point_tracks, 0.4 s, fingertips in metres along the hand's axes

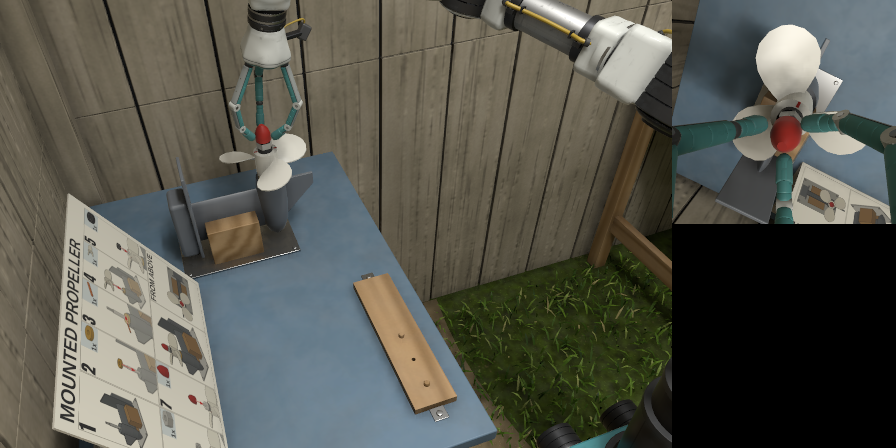R -133 -169 1055, -12 71 70, 23 70 -67, 33, tips 0 -23 199, 20 12 199, -20 12 200. Base. Camera 1583, -5 -75 -66
0: (263.7, 69.9, 0.971)
1: (259.1, 120.3, 1.072)
2: (263.5, 138.1, 1.037)
3 thumb: (0.000, -0.023, 0.199)
4 index: (0.020, 0.012, 0.199)
5 middle: (-0.020, 0.012, 0.200)
base: (0.000, 0.000, 0.000)

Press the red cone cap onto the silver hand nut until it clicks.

0: (249.7, 54.9, 0.960)
1: (257.5, 112.3, 1.055)
2: (260.8, 124.4, 1.024)
3 thumb: (0.000, -0.018, 0.199)
4 index: (0.015, 0.009, 0.199)
5 middle: (-0.014, 0.008, 0.200)
